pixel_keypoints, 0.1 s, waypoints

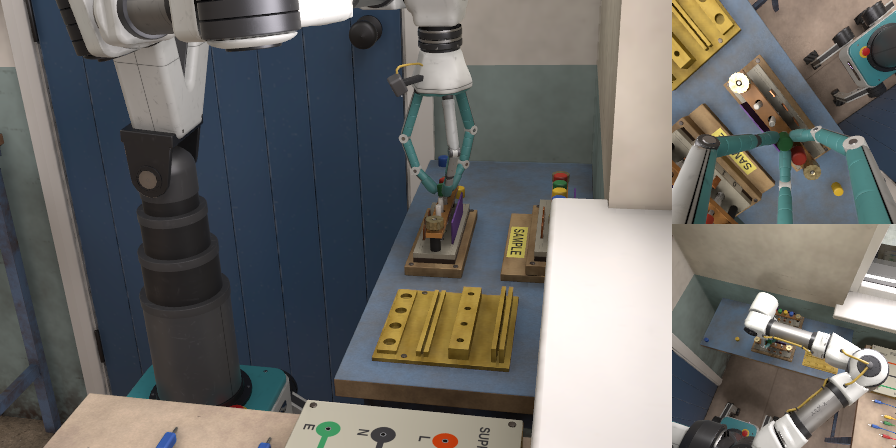R 157 -55 1277, 8 91 41, -14 -39 91, 14, tips 0 -13 198, 13 7 199, -11 8 199. Base. Camera 569, -7 -91 -41

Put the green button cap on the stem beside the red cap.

R603326501609452499602437502t500498500i501500500m499500500 B500500500
